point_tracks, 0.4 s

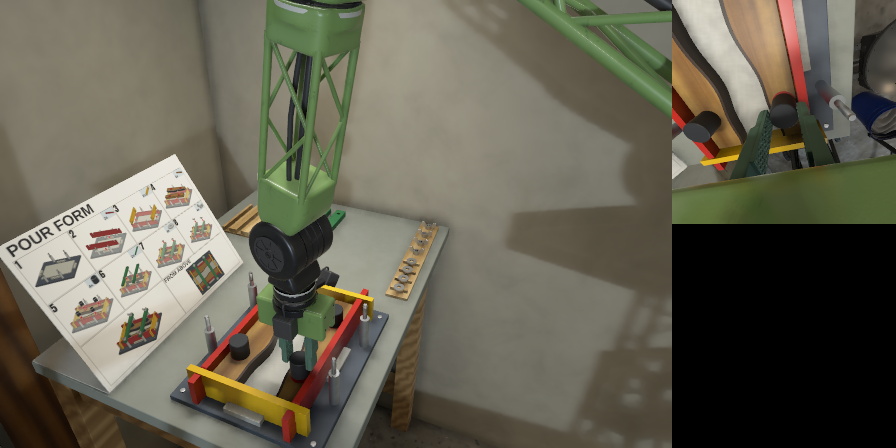R -60 229 762, 1 86 51, 92 20 -35, 32. Base. Camera 663, 0 -86 -51
0: (295.0, 305.6, 0.700)
1: (284.8, 356.4, 0.771)
2: (312.9, 366.1, 0.753)
base: (0.000, 0.000, 0.000)

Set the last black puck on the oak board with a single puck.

0: (295.3, 309.3, 0.704)
1: (293.5, 362.5, 0.769)
2: (304.4, 366.3, 0.762)
